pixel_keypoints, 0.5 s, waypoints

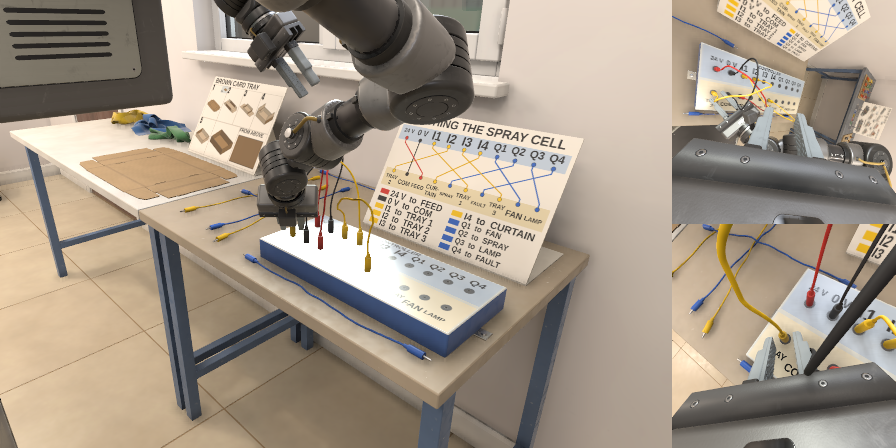R -91 -1 966, -1 44 90, 100 1 1, 26. L -55 -259 870, 59 80 10, 58 -34 -74, 30. Base. Camera 1208, 1 -92 -40

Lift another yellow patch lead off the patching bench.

R458335339442402351466400361 L401269629430348664415353651 B500500500
